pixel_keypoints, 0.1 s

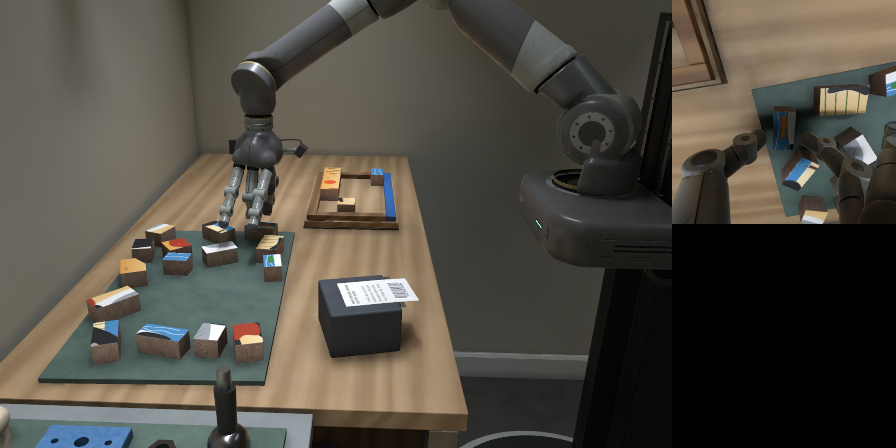R -161 -28 1300, -2 94 33, -25 31 -92, 44, tips 0 -35 176, 30 125 157, 0 32 178, -30 124 157. Base. Camera 527, 0 -93 -37

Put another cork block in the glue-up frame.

R423408504430484502420496507t500500500i500500500m500499500r500501500 B500500500
